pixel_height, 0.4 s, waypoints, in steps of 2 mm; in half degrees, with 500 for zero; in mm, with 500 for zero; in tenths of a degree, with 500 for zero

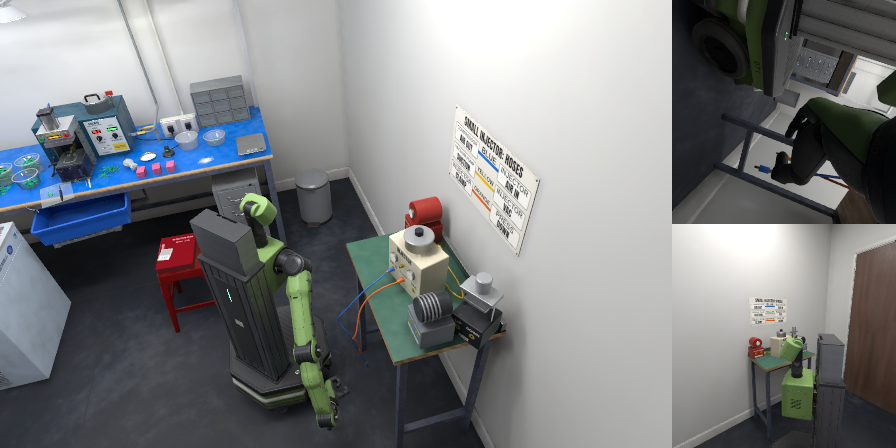R -96 1793 1003, 72 34 61, -65 1 76, 15, tips 17 26 106, 17 68 108, 7 44 74, -10 40 66. Base. Camera 2131, -5 65 76, 100 7 0

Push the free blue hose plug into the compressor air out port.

R364362167498483486501t500500500i500501500m500500500r500500500 B500500500
